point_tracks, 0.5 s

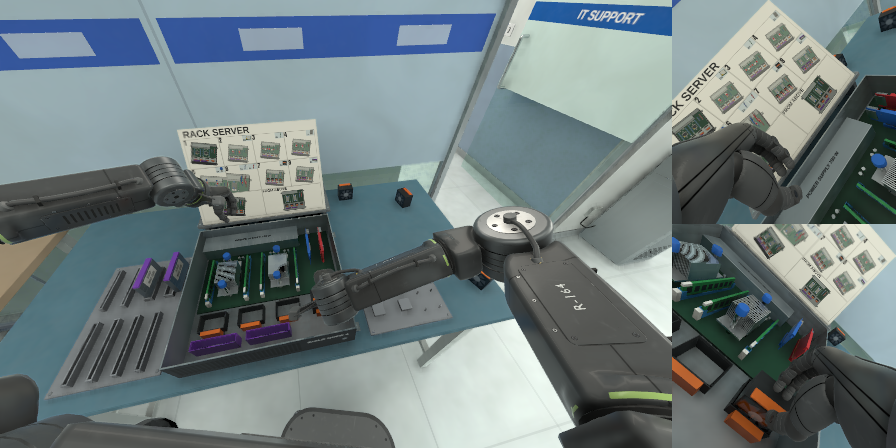R -34 185 585, 0 69 72, -20 -71 67, 20, tips 13 23 104, 20 55 105, 5 56 105, -9 34 55, -18 33 50. L -289 -24 603, 0 69 72, -8 72 -69, 18, tips 13 -24 104, 20 -54 105, 6 -55 105, -8 -34 56, -18 -33 50. Base. Camera 634, 0 -69 -72
0: (320.1, 269.0, 0.498)
1: (323.4, 301.0, 0.571)
2: (320.9, 287.0, 0.598)
3: (0.013, 0.023, 0.104)
4: (0.020, 0.055, 0.105)
5: (0.005, 0.056, 0.105)
6: (-0.009, 0.034, 0.055)
7: (-0.018, 0.033, 0.050)
10: (209.7, 176.6, 0.516)
11: (224.8, 219.0, 0.590)
12: (230.5, 209.4, 0.616)
13: (0.013, -0.024, 0.104)
14: (0.020, -0.054, 0.105)
15: (0.006, -0.055, 0.105)
16: (-0.008, -0.034, 0.056)
17: (-0.018, -0.033, 0.050)
base: (0.000, 0.000, 0.000)

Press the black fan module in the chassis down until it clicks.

0: (320.1, 269.2, 0.499)
1: (323.3, 300.4, 0.574)
2: (321.1, 287.8, 0.598)
3: (0.012, 0.024, 0.104)
4: (0.020, 0.054, 0.105)
5: (0.005, 0.055, 0.105)
6: (-0.008, 0.034, 0.056)
7: (-0.018, 0.032, 0.049)
10: (209.8, 176.6, 0.516)
11: (224.8, 219.1, 0.590)
12: (230.6, 209.4, 0.616)
13: (0.013, -0.025, 0.104)
14: (0.020, -0.055, 0.106)
16: (-0.009, -0.033, 0.056)
